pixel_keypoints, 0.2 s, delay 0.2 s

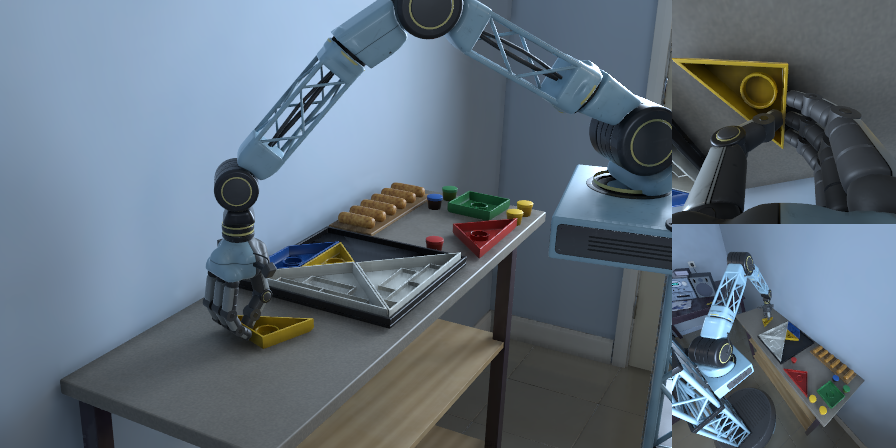R -181 188 1705, 0 94 35, -77 22 -60, 0, tips 0 -12 176, 30 10 178, 0 10 178, -30 10 178. Camera 805, 0 -94 -35

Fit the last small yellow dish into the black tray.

R403553498t500526485i500486494m500485493r500487494
